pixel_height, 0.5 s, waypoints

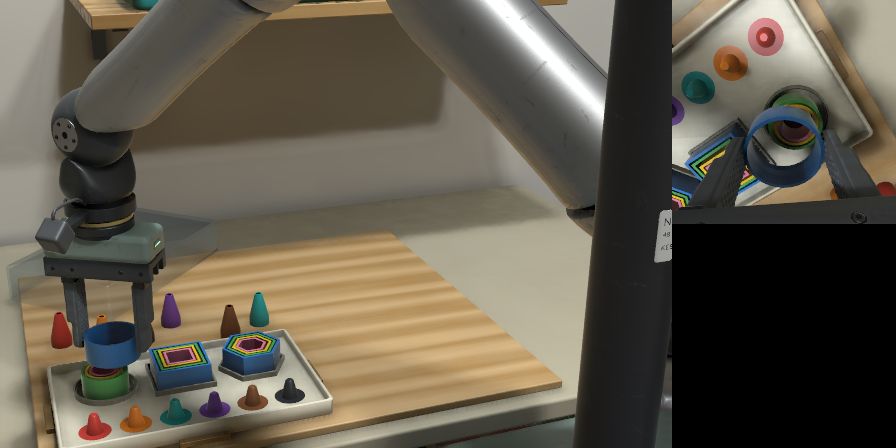R -233 455 898, 0 100 0, -98 0 17, 57. Base. Camera 537, 0 35 94, 100 0 0

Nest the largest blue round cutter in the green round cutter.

R100338078500499500495 B500500500
